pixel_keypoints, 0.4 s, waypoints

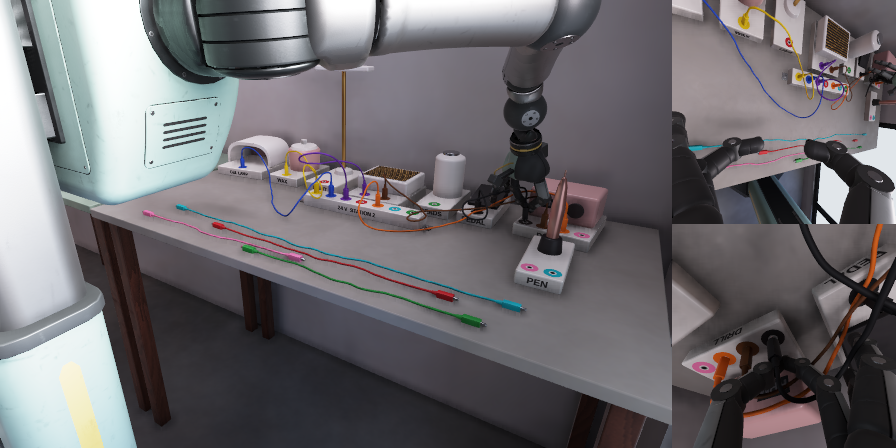R 428 -42 958, 29 75 59, -50 -41 76, 0, tips 0 -8 142, 23 78 145, 0 2 145, -23 78 145. L -275 -264 1035, 56 76 34, 73 -26 -63, 40, tips 0 30 129, 23 -103 129, 0 -28 131, -23 -102 130. Base. Camera 1180, -1 -92 -39

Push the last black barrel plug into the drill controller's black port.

R689405498694475498686470498t500534475i500500500m500452447r500500500 L353271499394327497378345501t500500501i500501500m500500500r500500500 B500500500
